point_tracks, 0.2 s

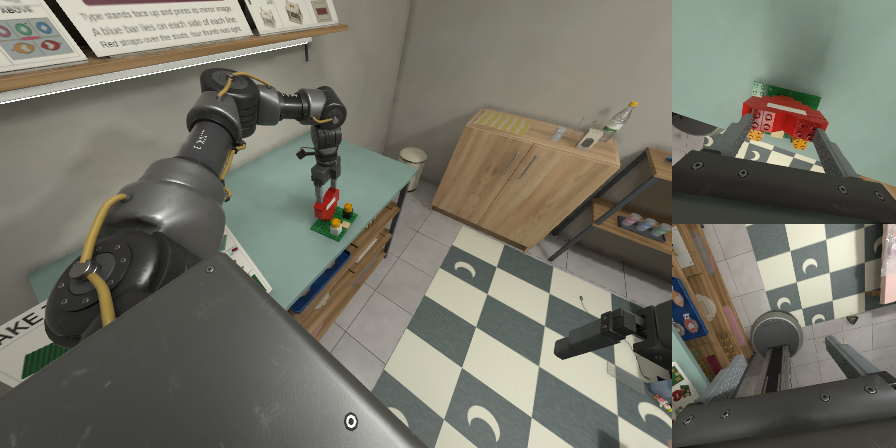R 323 178 243, -1 67 74, 77 48 -43, 110. L -32 -113 791, -2 68 73, 49 -63 60, 84. Base. Head 40 47. Camera 646, 1 -68 -73
0: (804.0, 363.5, 0.155)
1: (560.6, 344.2, 0.271)
2: (722.2, 440.3, 0.216)
10: (325.3, 160.9, 0.704)
11: (333.1, 183.2, 0.823)
12: (318.0, 199.3, 0.760)
base: (0.000, 0.000, 0.000)
head: (0.698, 0.819)

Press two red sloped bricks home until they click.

0: (809.1, 371.1, 0.153)
1: (561.9, 348.3, 0.270)
2: (724.8, 445.9, 0.214)
10: (324.9, 166.7, 0.722)
11: (332.3, 187.9, 0.841)
12: (317.4, 203.9, 0.778)
